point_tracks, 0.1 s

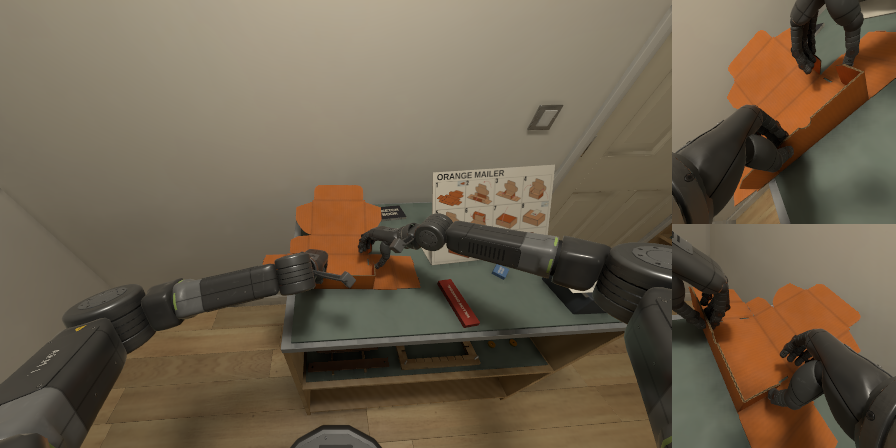R 103 99 683, -27 74 61, -58 -64 51, 54, tips 15 11 124, 21 80 126, 4 80 125, -12 80 122, -26 83 110. L -45 155 643, 0 68 73, -17 72 -67, 0, tips 17 -41 123, 21 -53 125, 3 -51 124, -13 -49 121, -27 -49 109. Base. Head 0 38. Camera 1398, 0 -76 -64
0: (384.9, 226.8, 0.610)
1: (376.9, 264.4, 0.665)
2: (361.0, 247.2, 0.702)
3: (0.015, 0.011, 0.124)
4: (0.021, 0.080, 0.126)
5: (0.004, 0.080, 0.125)
6: (-0.012, 0.080, 0.122)
7: (-0.026, 0.083, 0.110)
10: (316.6, 252.5, 0.555)
11: (318.6, 280.2, 0.636)
12: (320.1, 274.0, 0.650)
13: (0.017, -0.041, 0.123)
14: (0.021, -0.053, 0.125)
15: (0.003, -0.051, 0.124)
16: (-0.013, -0.049, 0.121)
17: (-0.027, -0.049, 0.109)
base: (0.000, 0.000, 0.000)
head: (-0.002, 0.664)

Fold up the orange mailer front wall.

0: (375.6, 226.1, 0.620)
1: (369.0, 264.6, 0.667)
2: (353.1, 249.5, 0.704)
3: (0.015, 0.014, 0.124)
7: (-0.027, 0.083, 0.110)
10: (317.0, 254.4, 0.559)
11: (318.7, 282.0, 0.640)
12: (320.2, 275.8, 0.653)
13: (0.020, -0.073, 0.106)
14: (0.019, -0.033, 0.115)
15: (0.005, -0.041, 0.119)
16: (-0.011, -0.042, 0.117)
17: (-0.027, -0.048, 0.108)
head: (-0.003, 0.663)
